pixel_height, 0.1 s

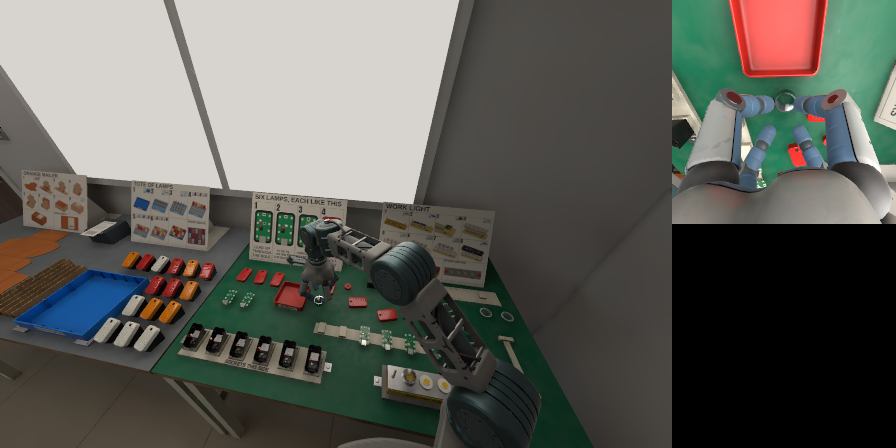R -56 651 512, 1 100 -1, 87 0 50, 43, tips 0 -31 157, 31 0 158, 0 31 158, -30 0 157. Base. Camera 711, 0 57 82, 100 0 0

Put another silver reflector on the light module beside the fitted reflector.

R318293045501500501500t500500500i499500500m500500500r500500500 B500500500
